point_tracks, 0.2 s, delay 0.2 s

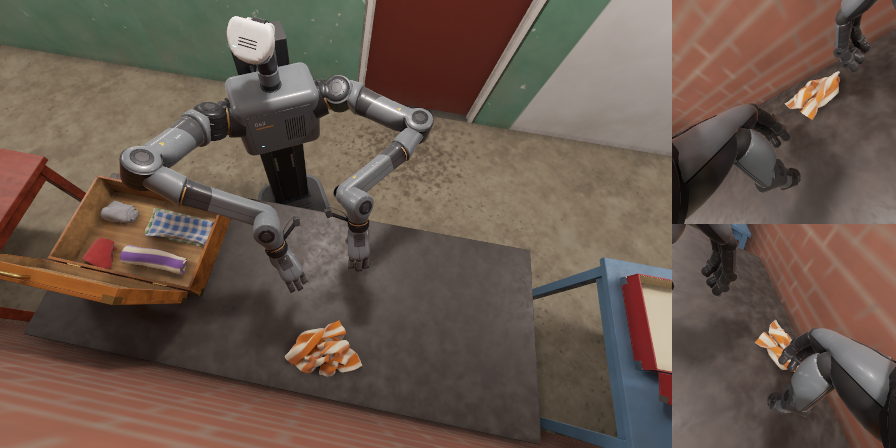R -132 160 1025, -5 36 93, 51 81 -28, 46, tips 17 16 123, 26 78 124, 6 78 125, -15 78 121. L 54 106 1054, -3 35 94, -12 -93 34, 45, tips 17 -16 124, 26 -77 125, 6 -78 125, -15 -78 121. Base. Camera 1999, 3 -39 -92
0: (291.4, 263.5, 0.913)
1: (289.6, 263.7, 1.034)
2: (299.2, 280.9, 1.016)
3: (0.017, 0.016, 0.123)
4: (0.026, 0.078, 0.124)
5: (0.006, 0.078, 0.125)
6: (-0.015, 0.078, 0.121)
10: (354.4, 244.4, 0.942)
11: (349.8, 245.3, 1.065)
12: (352.6, 264.1, 1.043)
13: (0.017, -0.016, 0.124)
14: (0.026, -0.077, 0.125)
15: (0.006, -0.078, 0.125)
16: (-0.015, -0.078, 0.121)
base: (0.000, 0.000, 0.000)

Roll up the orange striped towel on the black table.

0: (292.1, 266.0, 0.914)
1: (290.1, 265.6, 1.036)
2: (299.7, 282.9, 1.018)
4: (0.027, 0.078, 0.125)
6: (-0.016, 0.078, 0.121)
10: (355.1, 246.8, 0.943)
11: (350.3, 247.1, 1.067)
12: (353.1, 266.1, 1.045)
14: (0.026, -0.078, 0.125)
16: (-0.016, -0.078, 0.121)
base: (0.083, 0.000, -0.002)
